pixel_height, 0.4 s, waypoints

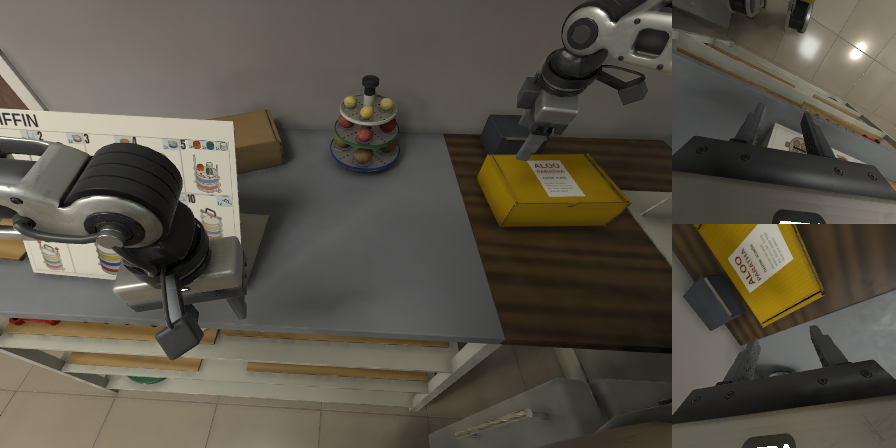R 349 322 478, 13 96 27, -29 29 -91, 70. L -153 367 160, 0 100 0, -98 0 -17, 50. Base. Head -10 50. Camera 515, 0 77 64, 100 0 0

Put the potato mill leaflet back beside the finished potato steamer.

R591115259504528496491 L215312147 B500500500
